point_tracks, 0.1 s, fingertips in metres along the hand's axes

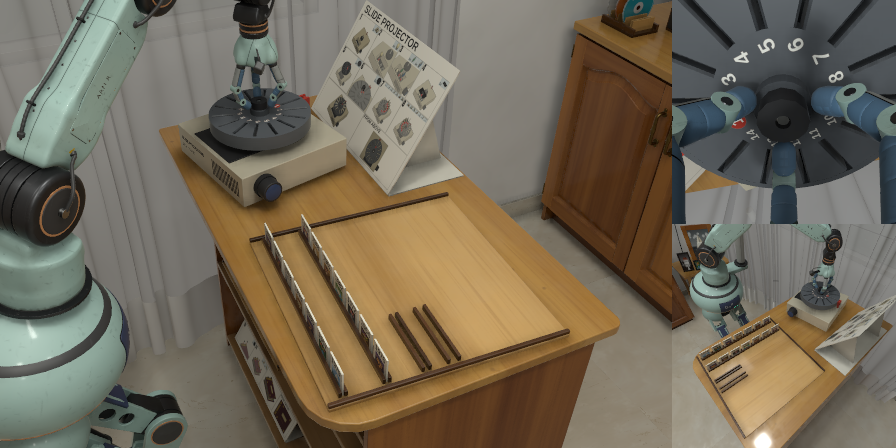R -168 -272 1590, 0 79 61, -94 -21 27, 42, tips 0 -29 146, 25 14 146, -25 15 147. Base. Camera 918, 0 -79 -61
0: (254.1, 46.0, 1.517)
1: (270.7, 100.3, 1.582)
2: (244.6, 95.6, 1.598)
3 thumb: (0.000, -0.029, 0.146)
4 index: (0.025, 0.014, 0.146)
5 middle: (-0.025, 0.015, 0.147)
base: (0.000, 0.000, 0.000)

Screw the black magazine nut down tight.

0: (254.0, 46.0, 1.517)
1: (271.3, 97.1, 1.593)
2: (243.8, 98.8, 1.587)
3 thumb: (0.000, -0.026, 0.147)
4 index: (0.023, 0.013, 0.146)
5 middle: (-0.023, 0.013, 0.147)
